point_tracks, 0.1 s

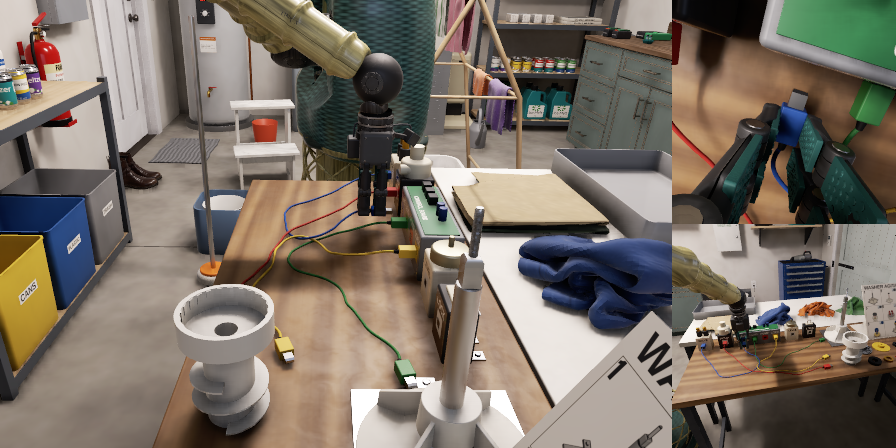R 67 -39 1002, -2 91 42, 1 42 -91, 18. Base. Camera 1242, 2 -91 -42
0: (373.6, 141.0, 0.952)
1: (369.8, 198.7, 1.019)
2: (371.2, 206.3, 0.985)
base: (0.000, 0.000, 0.000)

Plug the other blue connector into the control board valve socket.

0: (375.7, 140.6, 0.951)
1: (372.1, 200.1, 1.011)
2: (372.9, 204.1, 0.993)
base: (0.000, 0.000, 0.001)
